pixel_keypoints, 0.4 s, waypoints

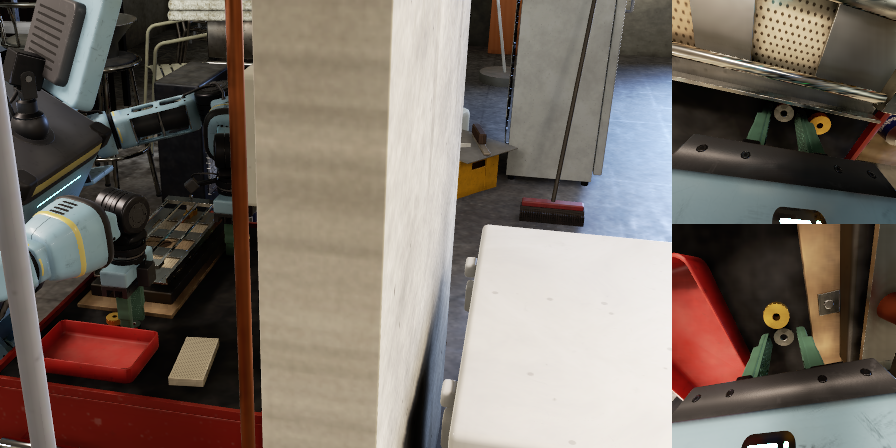R -357 168 1552, -1 91 41, 22 -40 89, 36. L -211 44 1835, -2 92 40, 22 -39 90, 33. Base. Camera 798, 1 -91 -40

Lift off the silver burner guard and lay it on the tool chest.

R291542497290647496304621499 L397444498402516500393533496
